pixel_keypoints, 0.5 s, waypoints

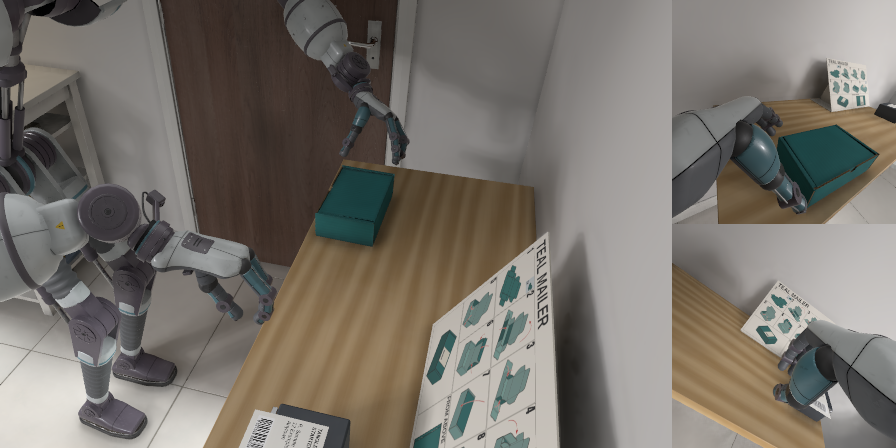R -141 135 877, 31 80 51, 93 -15 -34, 26, tips 22 35 153, 30 81 155, 6 81 154. L 88 -179 1393, -21 97 -9, -88 -15 45, 119, tips 21 15 151, 30 -132 152, 6 -123 154. Base. Camera 1593, 2 -80 -60

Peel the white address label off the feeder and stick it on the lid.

R337610391370703394393699389t500500500i500500500m500500500 L548309471520375492553385484t500486502i500519503m500521500 B500500500
